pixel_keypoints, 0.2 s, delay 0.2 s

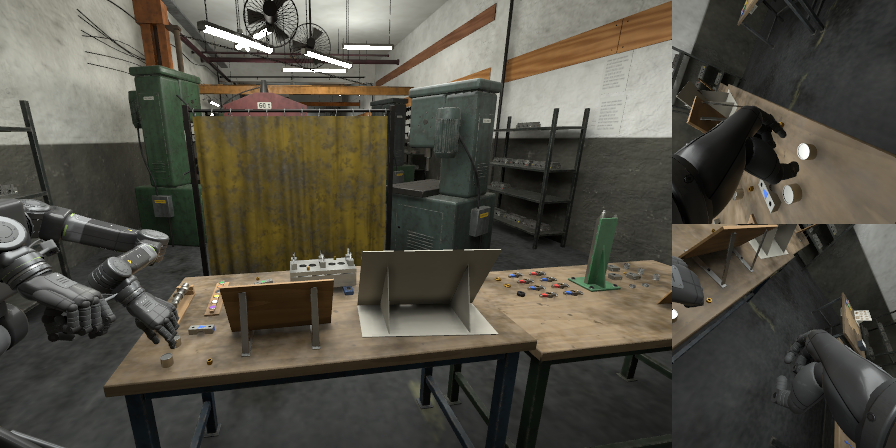R -471 218 592, 4 100 9, 98 -5 18, 11, tips 17 29 106, 17 66 108, 6 43 74, -10 40 66, -21 39 60. L -458 315 851, 10 87 48, -93 -9 36, 27, tips 15 -17 125, 15 -76 125, 6 -43 74, -10 -41 66, -21 -39 59. Base. Camera 590, -1 -97 -26

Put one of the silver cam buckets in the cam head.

R239579500235675499258672500t500500500i500500500m500500500r500500500l500500500 L312629504324677501335682505t500500500i500500500m500500500r500500500l500500500 B500500500
